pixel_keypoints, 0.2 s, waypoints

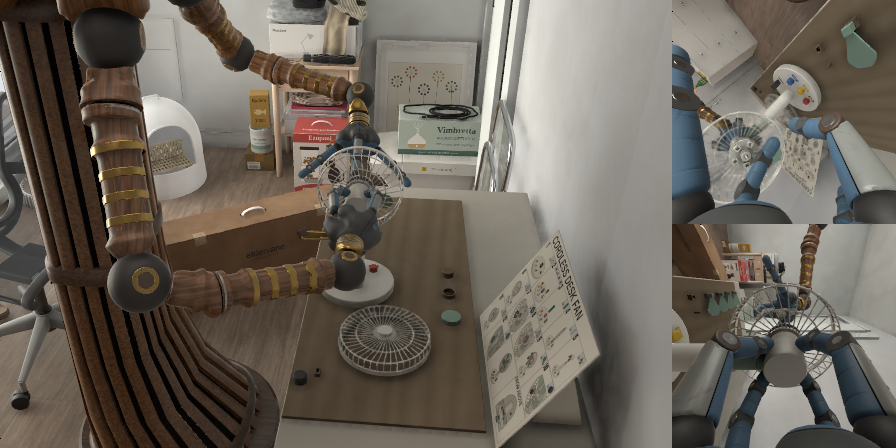R 49 -48 1683, 10 -51 85, 70 -57 -42, 50, tips 0 -33 178, 35 1 178, 0 36 177, -34 1 177. L 51 -109 1920, -7 92 -39, -4 39 92, 25, tips 0 23 178, 144 0 159, 0 -22 179, -143 0 160. Base. Camera 1886, 0 -86 -52

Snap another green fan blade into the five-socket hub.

R515508500511478498528459502t500533480i454499469m500456473r545499471 L512386501511452522509447517t500500500i501500500m500499500r497500498 B500500500
